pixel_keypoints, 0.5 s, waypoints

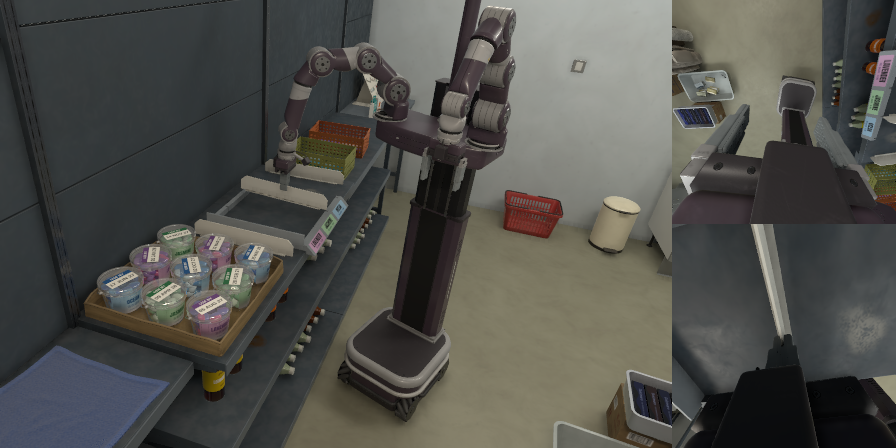R -201 -145 1910, -11 86 49, 30 -44 85, 2. L 305 -128 1440, -8 87 49, -79 -35 50, 94. Base. Camera 905, 9 -87 -49

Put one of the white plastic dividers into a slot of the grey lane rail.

R450405502448449505449447499 L610376500585425500620443500 B500500500
